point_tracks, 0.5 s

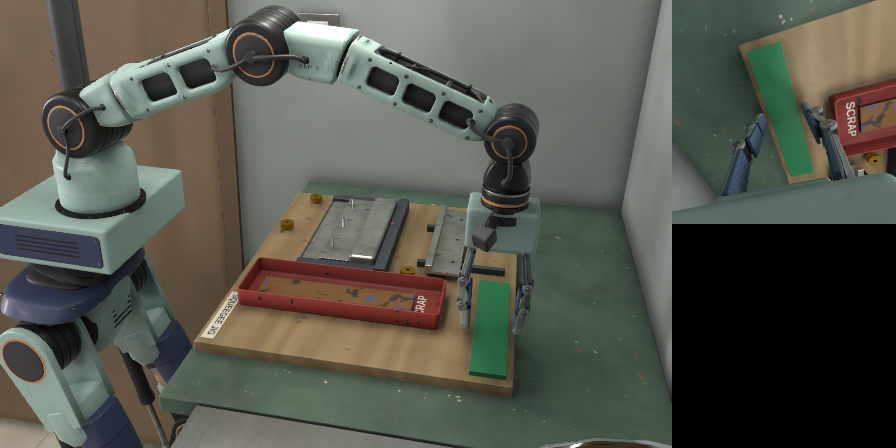R 229 134 1063, 0 89 45, -97 -10 21, 61. Base. Camera 644, 0 -90 -44
0: (499.0, 242.1, 1.009)
1: (519.4, 317.9, 1.054)
2: (463.1, 310.8, 1.072)
base: (0.000, 0.000, 0.000)

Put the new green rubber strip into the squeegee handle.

0: (497.9, 250.8, 1.016)
1: (518.3, 325.8, 1.060)
2: (462.3, 318.6, 1.078)
